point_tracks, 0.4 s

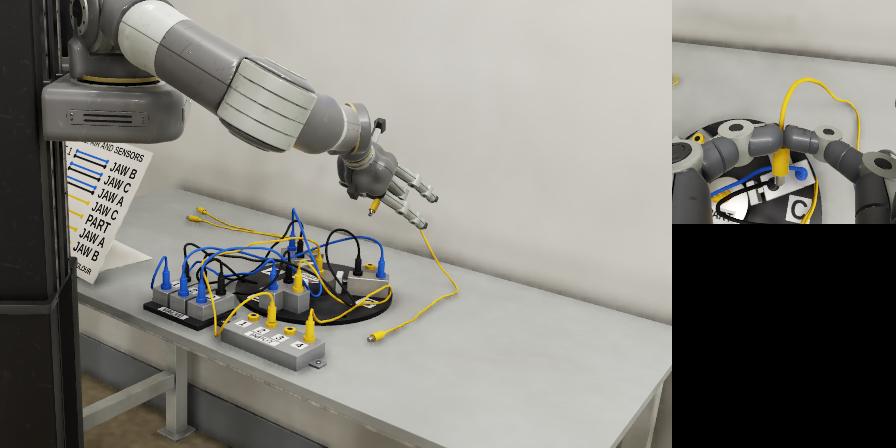R 91 -55 1623, 27 40 88, 88 27 -39, 0, tips 0 -13 158, 30 101 173, 0 8 160, -30 101 173. Base. Camera 636, 6 -95 -30
0: (365.6, 169.1, 1.517)
1: (375.0, 194.7, 1.627)
2: (383.8, 197.2, 1.619)
3: (0.000, -0.013, 0.158)
4: (0.030, 0.101, 0.173)
5: (0.000, 0.008, 0.160)
6: (-0.030, 0.101, 0.173)
base: (0.000, 0.000, 0.000)

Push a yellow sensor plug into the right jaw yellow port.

0: (368.2, 196.5, 1.540)
1: (370.9, 205.7, 1.659)
2: (380.3, 207.4, 1.655)
3: (0.000, 0.004, 0.147)
4: (0.030, 0.097, 0.175)
5: (0.000, -0.018, 0.142)
6: (-0.030, 0.098, 0.175)
